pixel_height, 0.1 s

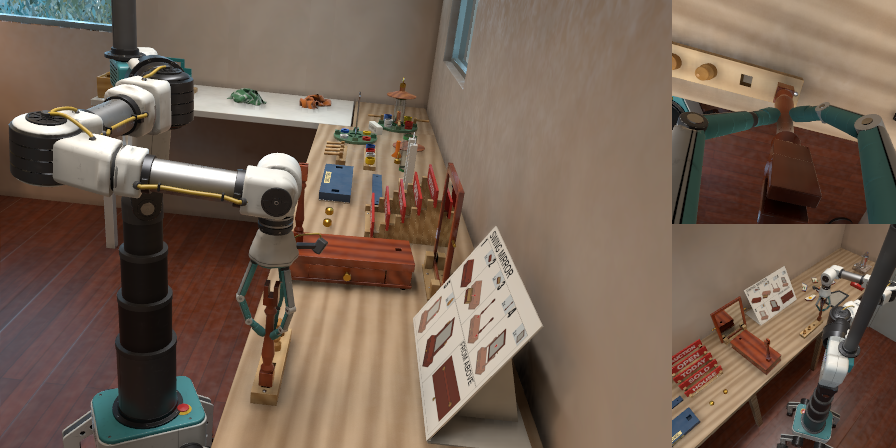R -63 637 987, 0 100 0, -31 0 -95, 10, tips 0 -10 198, 10 6 199, -10 6 199. Base. Camera 784, 4 39 92, 100 -9 0

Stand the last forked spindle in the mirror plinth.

R269317171500500500511t500520492i473483486m528485487 B500500500
